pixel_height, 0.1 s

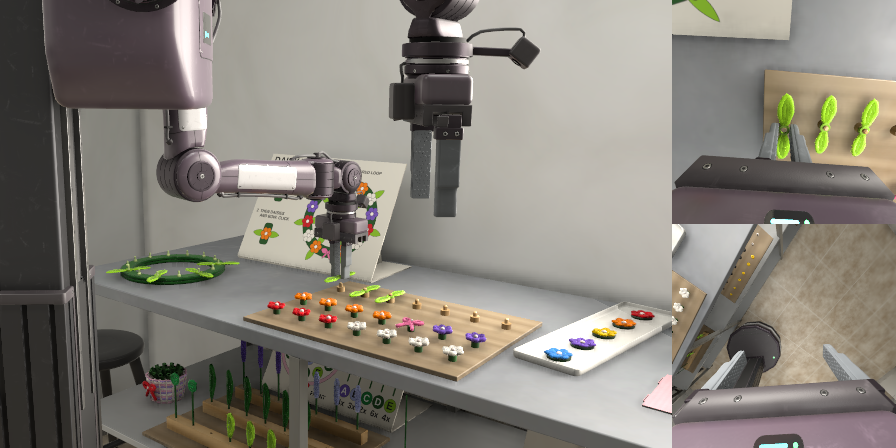R 100 104 720, 0 100 0, 8 0 -100, 110. L 14 383 1481, 0 100 0, 79 0 -62, 15. Base. Camera 434, 0 18 98, 100 -1 0

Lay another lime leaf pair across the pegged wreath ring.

R431194331500500500500 L334264065500497500493 B500500500
